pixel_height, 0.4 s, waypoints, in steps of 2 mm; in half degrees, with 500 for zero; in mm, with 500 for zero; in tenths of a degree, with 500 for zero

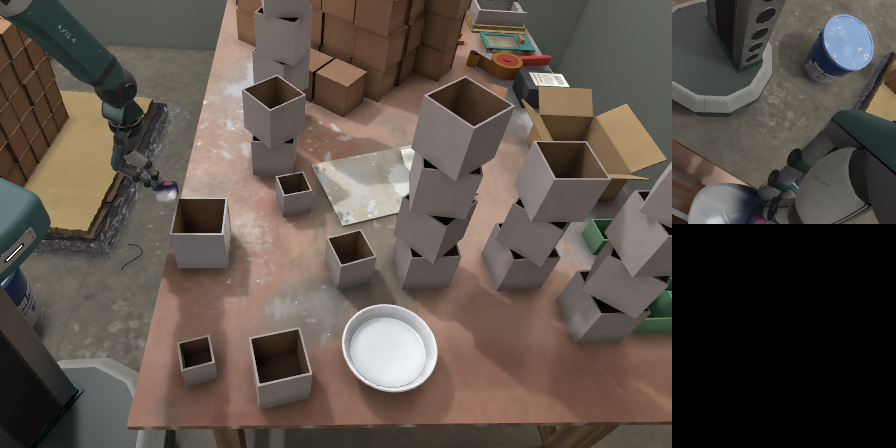R -340 793 805, 60 80 -7, -79 60 10, 0, tips 12 36 124, 23 45 124, 5 49 126. Base. Camera 1709, 6 74 67, 100 -8 0

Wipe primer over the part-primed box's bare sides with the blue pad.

R160209420t505517494i496492497m500493496 B500500500
